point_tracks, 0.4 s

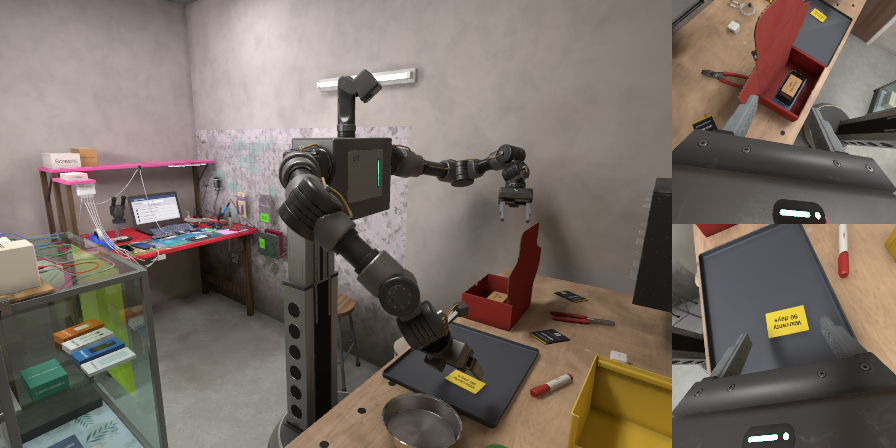R 270 312 853, 52 58 63, 68 17 -72, 96. L 635 -21 1353, -24 84 -49, -94 -7 34, 70. Base. Camera 571, 0 -97 -23
0: (436.8, 341.9, 0.778)
1: (433.2, 351.9, 0.894)
2: (480.4, 374.2, 0.811)
10: (514.4, 190.3, 1.412)
11: (500.2, 216.3, 1.368)
12: (528.0, 218.0, 1.338)
base: (0.000, 0.000, 0.000)

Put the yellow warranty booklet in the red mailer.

0: (441.0, 345.5, 0.791)
1: (436.9, 355.0, 0.908)
2: (483.7, 377.2, 0.824)
10: (514.3, 190.3, 1.411)
11: (500.2, 216.3, 1.368)
12: (528.0, 218.0, 1.338)
